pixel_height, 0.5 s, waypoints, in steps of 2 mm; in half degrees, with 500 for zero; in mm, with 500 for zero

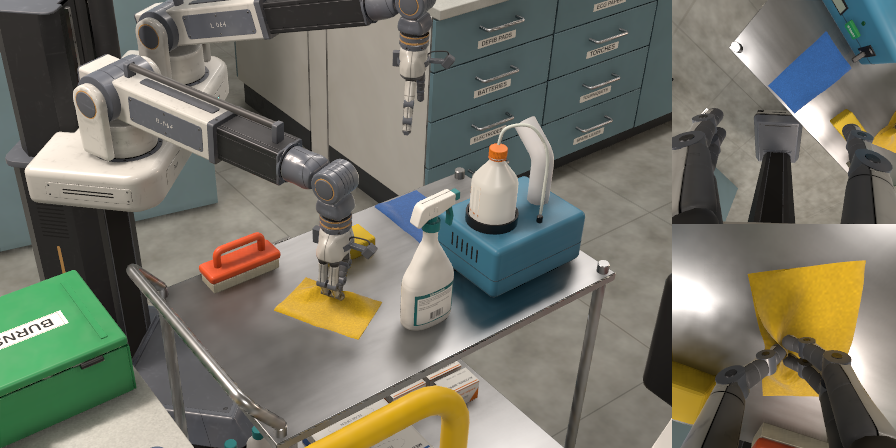R -10 1140 1434, 0 100 1, -45 1 -90, 0, tips 0 -7 147, 12 6 148, -12 6 148. L 149 941 1783, 0 100 0, -18 0 -98, 126, tips 0 75 145, 12 -74 147, -12 -74 147. Camera 2020, -1 57 82, 100 1 0

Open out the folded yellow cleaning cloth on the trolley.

R325279466507501496500t500507497i500494497m500494497 L410109540500500500500
